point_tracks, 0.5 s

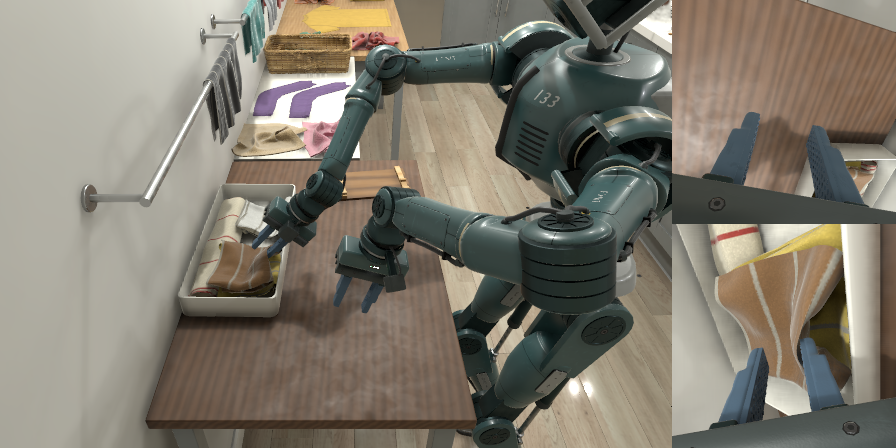R -161 52 1132, -66 60 46, 75 53 40, 28. L 28 134 878, -31 76 57, -95 -25 -18, 41. Base. Camera 819, -2 -80 -61
0: (296.4, 214.1, 1.078)
1: (254.1, 240.9, 1.123)
2: (271.5, 251.9, 1.142)
10: (375.8, 249.9, 0.810)
11: (334.7, 296.5, 0.873)
12: (367.7, 304.3, 0.884)
base: (0.000, 0.000, 0.000)

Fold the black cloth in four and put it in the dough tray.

0: (310.0, 175.6, 1.043)
1: (265.4, 204.8, 1.088)
2: (284.3, 217.4, 1.108)
10: (358.7, 213.7, 0.798)
11: (313.3, 261.0, 0.858)
12: (346.2, 271.3, 0.871)
